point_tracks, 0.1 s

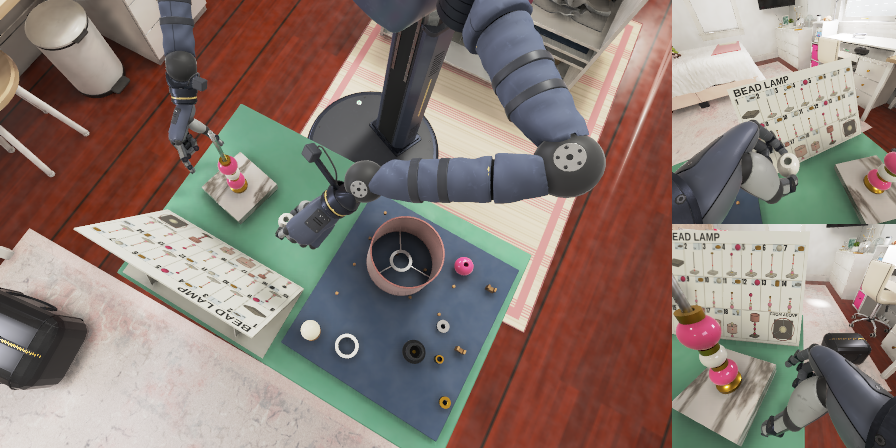R -339 -177 1114, 43 60 67, -64 73 -23, 59, tips 15 -4 125, 15 97 125, 6 43 75, -10 41 66, -22 39 59. L -100 -4 896, -41 -1 91, 57 -78 25, 18, tips 15 -24 124, 15 -69 125, 6 -45 63, -10 -42 56, -22 -42 51. Base. Camera 1081, 0 -30 -95
0: (172.0, 119.1, 1.033)
1: (214.9, 143.8, 1.123)
2: (193.0, 165.1, 1.105)
3: (0.015, -0.004, 0.125)
4: (0.015, 0.097, 0.125)
5: (0.006, 0.043, 0.075)
6: (-0.010, 0.041, 0.066)
7: (-0.022, 0.039, 0.059)
10: (307.4, 221.6, 0.786)
11: (292.3, 214.0, 0.900)
12: (281.5, 228.2, 0.891)
13: (0.015, -0.024, 0.124)
14: (0.015, -0.069, 0.125)
15: (0.006, -0.045, 0.063)
16: (-0.010, -0.042, 0.056)
17: (-0.022, -0.042, 0.051)
base: (0.000, 0.000, 0.000)

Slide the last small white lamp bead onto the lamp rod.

0: (172.0, 119.2, 1.033)
1: (214.8, 143.9, 1.123)
2: (193.0, 165.1, 1.105)
7: (-0.021, 0.039, 0.059)
10: (287.9, 195.1, 0.763)
11: (272.6, 193.5, 0.875)
12: (265.8, 202.2, 0.869)
13: (0.016, -0.037, 0.121)
14: (0.017, -0.056, 0.122)
15: (0.006, -0.044, 0.063)
16: (-0.010, -0.043, 0.056)
17: (-0.021, -0.042, 0.051)
